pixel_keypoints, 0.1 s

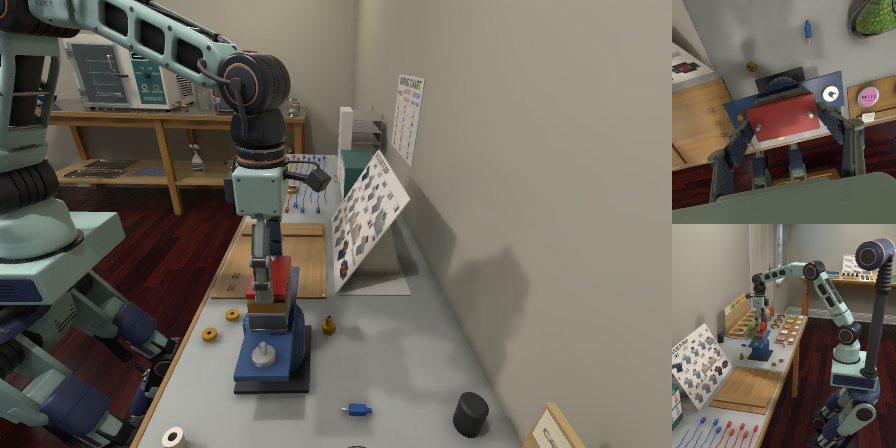R -108 77 506, -4 88 47, 4 47 -88, 104. Base. Camera 514, 3 -88 -47

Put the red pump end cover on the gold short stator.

R429473505438542498428606512 B500500500
